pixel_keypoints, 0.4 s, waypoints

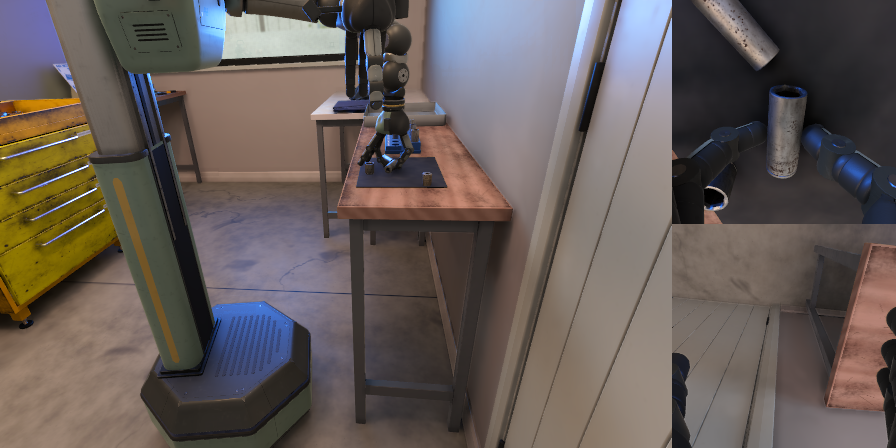R 52 -211 569, 4 90 44, -5 -44 90, 126, tips 0 -75 145, 23 74 147, 0 74 147, -23 74 147. L 160 -175 1022, 4 90 44, 89 17 -43, 22, tips 0 21 144, 23 -85 143, 0 -19 146, -23 -87 141. Base. Camera 1128, -5 -90 -44

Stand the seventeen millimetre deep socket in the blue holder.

R531171500 L561341538565406504545403510t500508501i500486489m500492501r500487490 B500500500
